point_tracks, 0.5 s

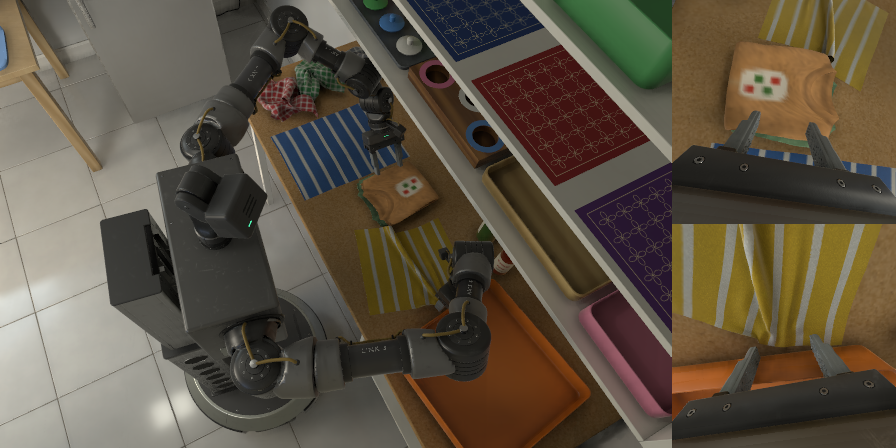R 309 201 1356, -2 44 90, 77 -56 30, 70. L 156 -172 1487, 21 83 52, -91 36 -20, 64. Base. Camera 2175, 2 -44 -90
0: (459.8, 282.2, 1.248)
1: (437.0, 307.0, 1.343)
2: (460.4, 286.8, 1.370)
10: (380.7, 128.1, 1.425)
11: (374.8, 170.2, 1.479)
12: (399.9, 160.5, 1.496)
base: (0.000, 0.000, 0.000)

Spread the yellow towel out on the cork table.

0: (440.4, 272.1, 1.215)
1: (412.4, 297.5, 1.309)
2: (448.1, 279.0, 1.335)
10: (360.9, 141.3, 1.351)
11: (352.7, 181.0, 1.424)
12: (376.9, 171.8, 1.440)
